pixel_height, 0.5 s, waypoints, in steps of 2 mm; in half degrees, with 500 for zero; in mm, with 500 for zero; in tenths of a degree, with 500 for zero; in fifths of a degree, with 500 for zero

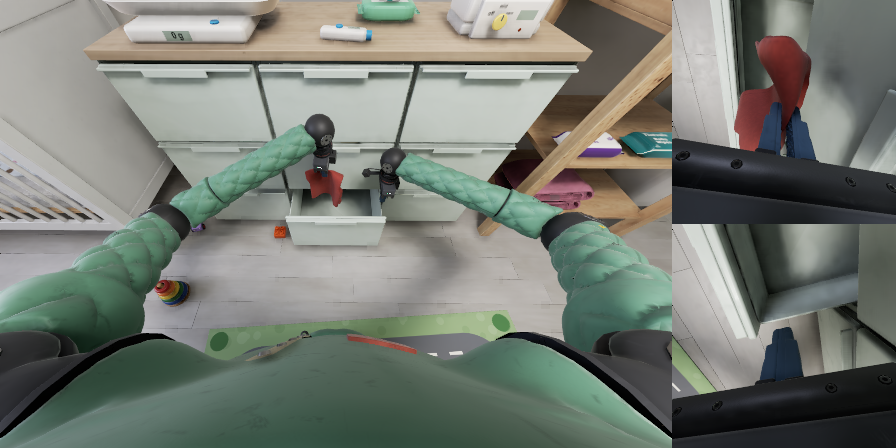R 194 724 605, 0 100 4, 1 -4 100, 0. L -42 595 627, 3 98 21, 14 -21 97, 8. Base. Head 0 56. Camera 1045, 0 83 55, 100 0 0

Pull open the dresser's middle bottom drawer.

R381198161500500500500 L324171225500500500499 B500500500
